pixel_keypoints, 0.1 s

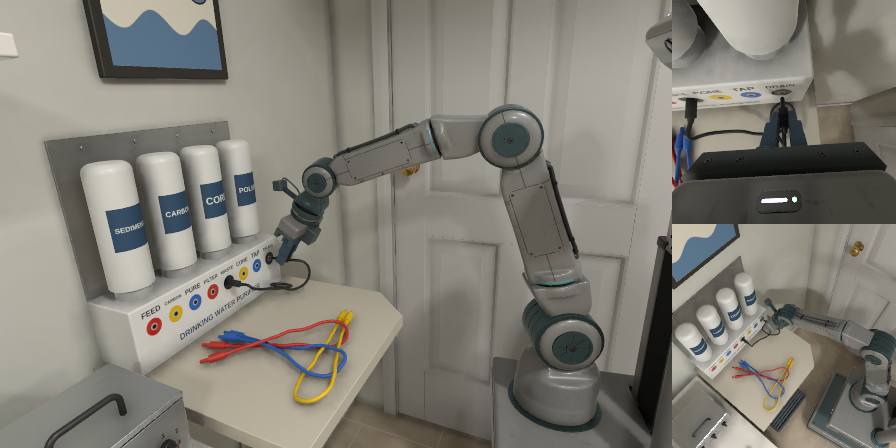R -119 77 936, -42 76 49, 46 -29 84, 12. Base. Camera 424, -6 -95 -29

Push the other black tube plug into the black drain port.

R465489503441551507448545501 B500500500
